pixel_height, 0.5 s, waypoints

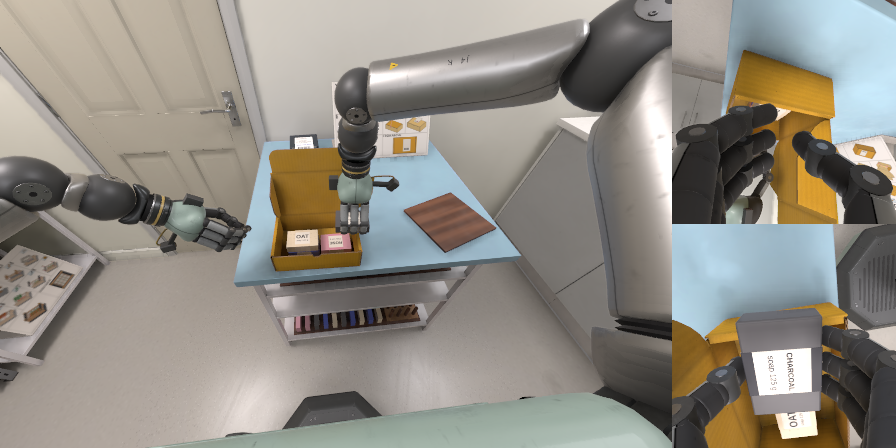R 44 426 413, 1 100 0, -1 0 -100, 54, tips 0 -37 145, 23 35 147, 0 35 147, -23 35 147. L -235 413 363, 65 70 30, -42 0 91, 13, tips 0 16 145, 23 -15 147, 0 -14 147, -23 -15 147. Base. Head -6 47. Camera 549, 0 73 68, 100 0 0

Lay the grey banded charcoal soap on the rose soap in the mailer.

R334223103500489501485t500516497i500491499m500491499r500490499 L237229136500500500501t500500500i500500500m500500500r500500500 B500500500
